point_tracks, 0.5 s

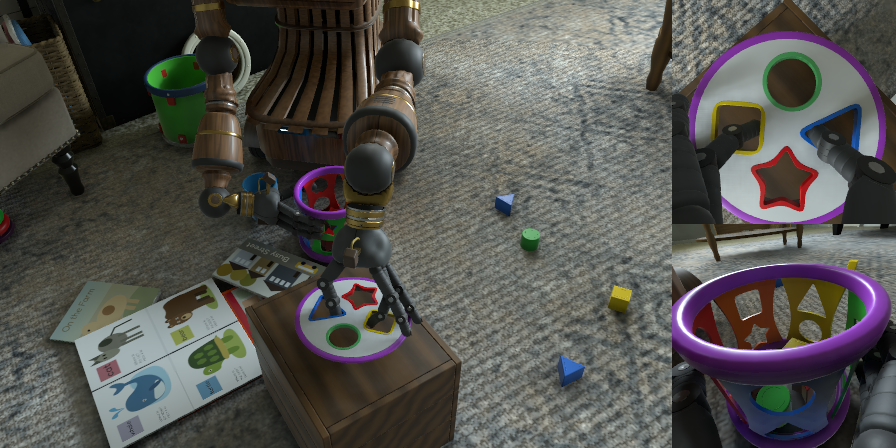R -52 -40 1472, 98 5 19, 11 66 -74, 126, tips 0 -81 141, 23 82 142, 0 77 145, -23 77 145. L 31 143 976, -9 97 23, -95 -15 29, 41, tips 0 32 145, 23 -88 140, 0 -27 146, -23 -96 135. Camera 1070, -8 -74 -67
0: (263.0, 203.8, 1.448)
1: (310.8, 187.5, 1.526)
2: (316.2, 226.8, 1.417)
3: (0.000, -0.081, 0.141)
4: (0.023, 0.082, 0.142)
5: (0.000, 0.077, 0.145)
6: (-0.023, 0.077, 0.145)
10: (361.5, 240.2, 0.948)
11: (335.9, 309.3, 0.985)
12: (372.9, 316.8, 0.968)
13: (0.000, 0.032, 0.145)
14: (0.023, -0.088, 0.140)
15: (0.000, -0.027, 0.146)
16: (-0.023, -0.096, 0.135)

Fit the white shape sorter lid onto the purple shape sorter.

0: (263.0, 203.8, 1.448)
1: (310.7, 187.4, 1.526)
2: (316.2, 226.8, 1.417)
3: (0.000, -0.075, 0.144)
4: (0.023, 0.080, 0.143)
5: (0.000, 0.074, 0.146)
6: (-0.023, 0.072, 0.147)
10: (377.5, 198.1, 1.019)
11: (349.0, 258.7, 1.067)
12: (371.4, 269.2, 1.044)
13: (0.000, 0.020, 0.142)
14: (0.023, -0.083, 0.143)
15: (0.000, -0.011, 0.141)
16: (-0.023, -0.090, 0.140)
